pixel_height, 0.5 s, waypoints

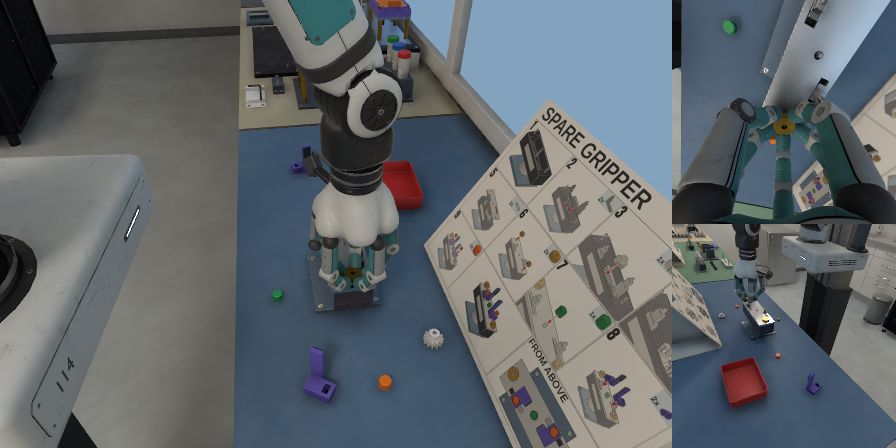R 23 449 436, 0 100 0, 93 0 -36, 18, tips 0 -17 146, 17 -4 146, 9 15 146, -10 12 146, -16 -5 146. Camera 548, 0 64 77, 100 0 0

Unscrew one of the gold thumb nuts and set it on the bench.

R352271101500377500485t500511494i483503490m490484489r512486490l517505490
